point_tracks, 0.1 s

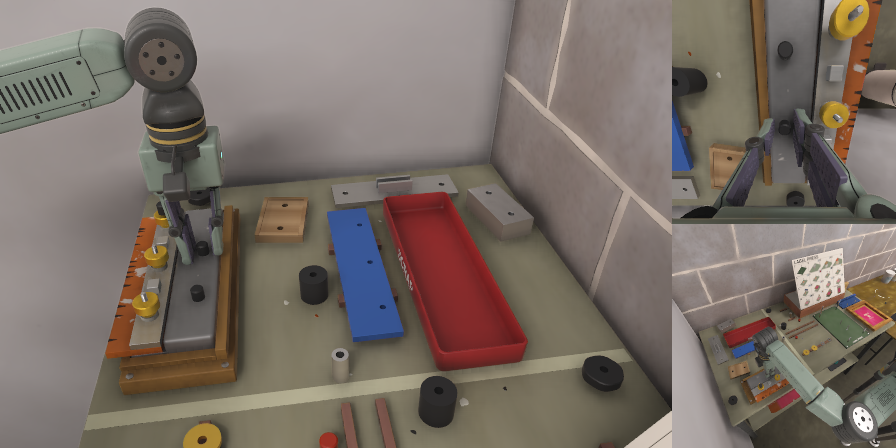R -171 22 693, 3 81 59, -99 10 -9, 24. Base. Camera 484, -3 -81 -59
0: (183.0, 157.7, 0.622)
1: (218.2, 238.8, 0.695)
2: (183.5, 242.2, 0.691)
base: (0.000, 0.000, 0.000)

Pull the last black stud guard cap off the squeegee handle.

0: (180.6, 146.7, 0.614)
1: (216.5, 230.0, 0.686)
2: (181.4, 233.4, 0.683)
